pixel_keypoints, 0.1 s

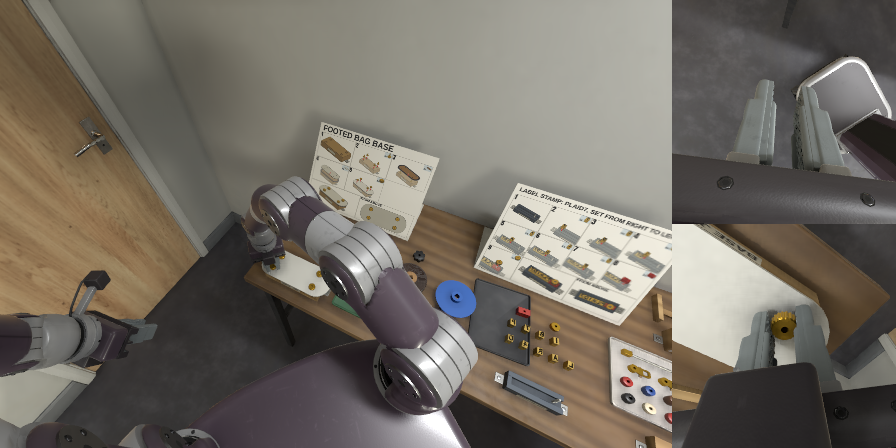R -197 128 931, 1 61 79, -96 24 -18, 19. L -377 205 584, 13 25 96, 94 27 -20, 18. Base. Head -23 53. Camera 884, 0 -60 -80

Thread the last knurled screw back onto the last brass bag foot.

R429530504441558504432563503 L251665500315660500299650500 B500500500
